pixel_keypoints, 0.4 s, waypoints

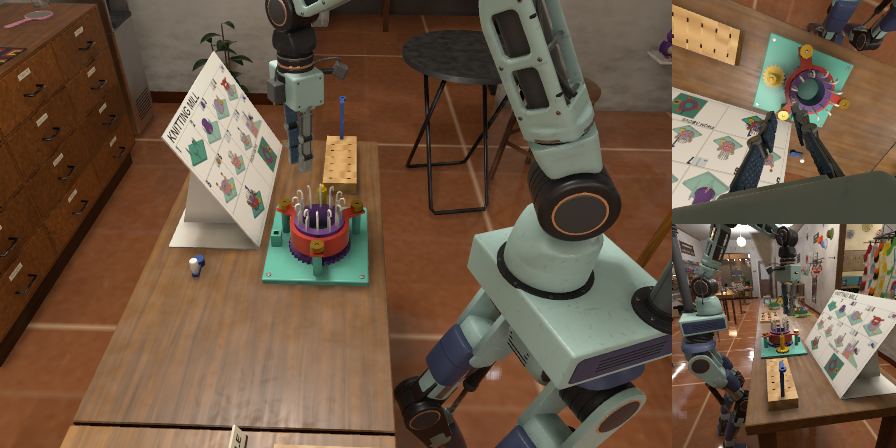R -70 -130 987, 0 78 63, 53 53 -66, 28. Base. Camera 1573, 0 -78 -63

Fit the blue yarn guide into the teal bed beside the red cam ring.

R473287564463368545486371573
